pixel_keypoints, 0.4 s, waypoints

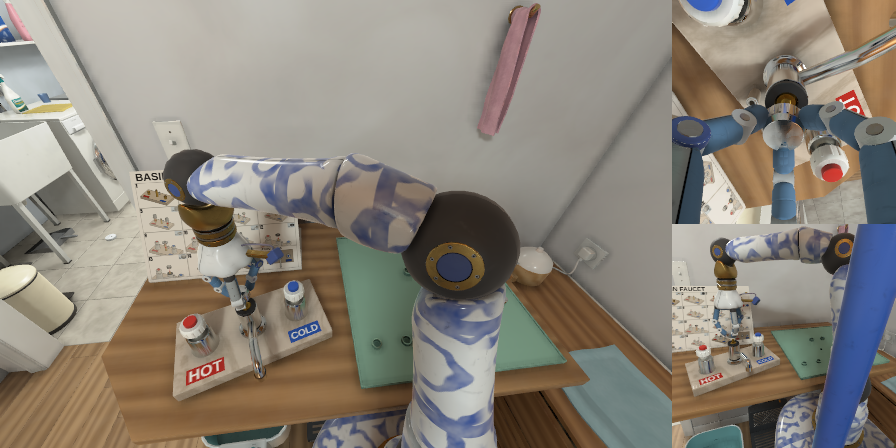R -189 134 500, -1 78 63, -62 49 -62, 27, tips 0 -21 146, 18 10 146, -19 11 147. Base. Camera 571, 0 -78 -62

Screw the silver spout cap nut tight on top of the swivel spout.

R390542511412599501399615519t500514494i485491492m517489491 B500500500
